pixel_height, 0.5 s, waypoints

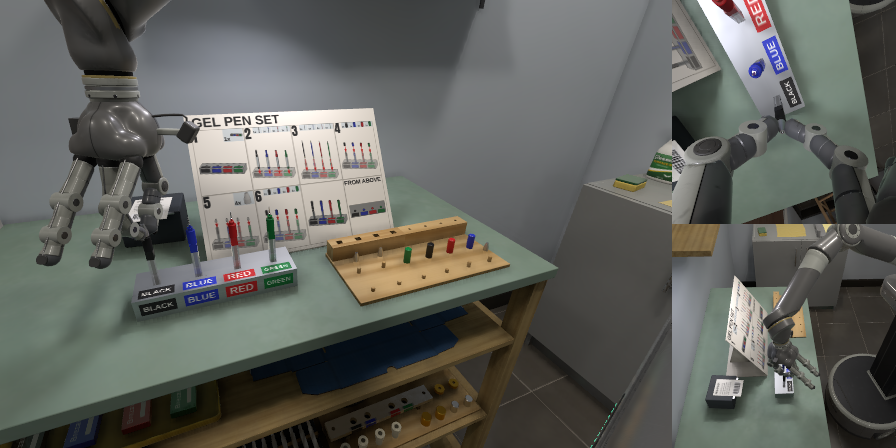R -285 240 447, 0 100 -9, -6 -9 -99, 5, tips 0 -18 176, 30 125 157, 0 10 177, -30 125 157. Camera 389, 1 46 89, 100 -3 0

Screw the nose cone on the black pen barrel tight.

R140224148500618500495t500513495i500499501m500483492r500501500
